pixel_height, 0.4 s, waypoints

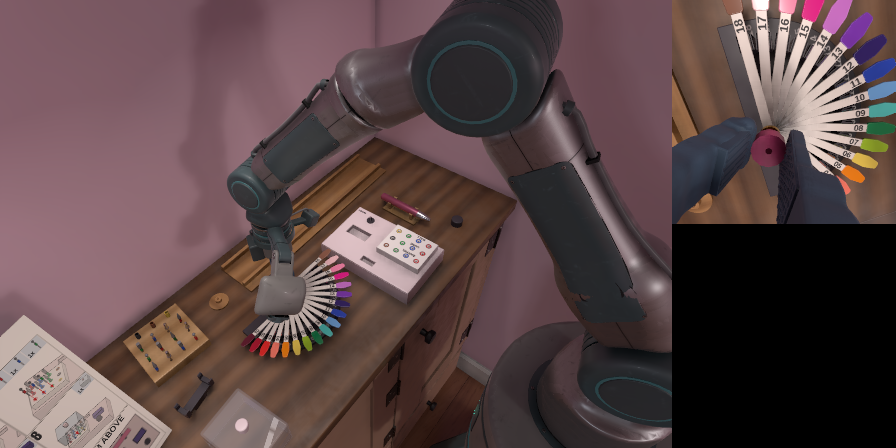R -133 679 490, 1 100 -4, 32 -5 -95, 23. Camera 768, -4 73 69, 100 6 0

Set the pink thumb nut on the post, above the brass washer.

R286286082500500500477
